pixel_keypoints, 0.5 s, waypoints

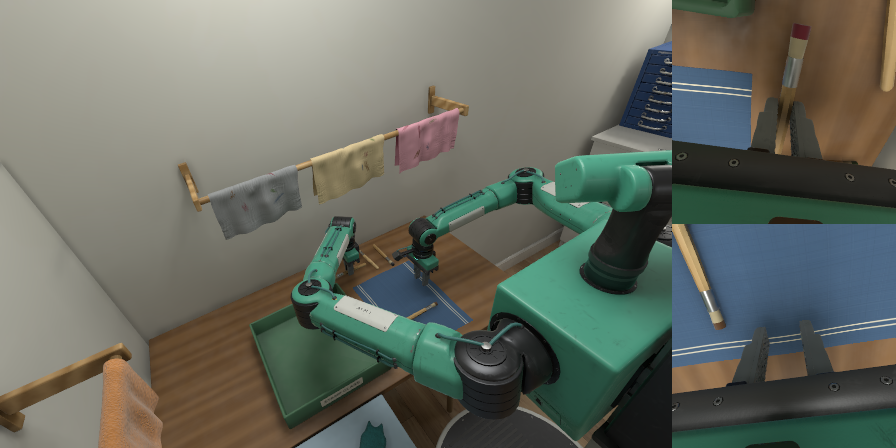R 299 191 1171, 12 80 59, -46 -48 74, 31. L 50 173 1259, 13 78 61, -43 -51 75, 13. Base. Camera 1730, -13 -79 -60

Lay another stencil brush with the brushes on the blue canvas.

R584499608588542601578529603 L542554429542587430545593436 B500500500
